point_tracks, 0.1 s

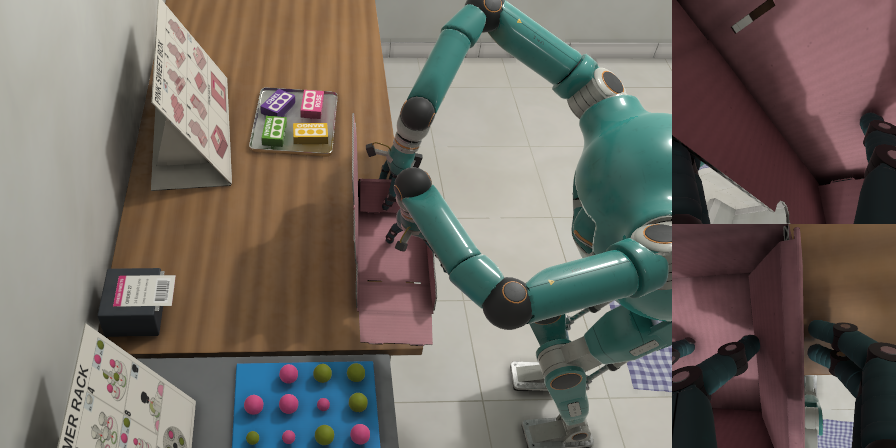R 117 -63 1765, -25 75 62, 1 -64 77, 40, tips 0 -29 145, 12 28 146, -12 28 145. L 184 60 1670, 14 58 80, -84 -36 41, 126, tips 0 75 145, 12 -74 146, -12 -74 147. Base. Camera 2094, 3 -67 -74
0: (400.5, 155.2, 1.691)
1: (385.4, 204.1, 1.742)
2: (384.3, 188.5, 1.788)
3: (0.000, -0.029, 0.145)
4: (0.012, 0.028, 0.146)
5: (-0.012, 0.028, 0.145)
10: (415.2, 218.4, 1.573)
11: (389.7, 237.7, 1.700)
12: (447.9, 262.7, 1.640)
13: (0.000, 0.075, 0.145)
14: (0.012, -0.074, 0.146)
15: (-0.012, -0.074, 0.147)
base: (0.000, 0.000, 0.000)

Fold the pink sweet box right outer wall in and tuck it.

0: (399.3, 157.6, 1.690)
1: (385.0, 204.3, 1.751)
2: (384.2, 189.2, 1.790)
3: (0.000, -0.025, 0.145)
4: (0.012, 0.026, 0.146)
5: (-0.012, 0.025, 0.145)
10: (413.3, 220.2, 1.580)
11: (391.6, 241.4, 1.704)
12: (446.0, 263.2, 1.645)
13: (0.000, 0.071, 0.147)
14: (0.012, -0.074, 0.147)
15: (-0.012, -0.073, 0.147)
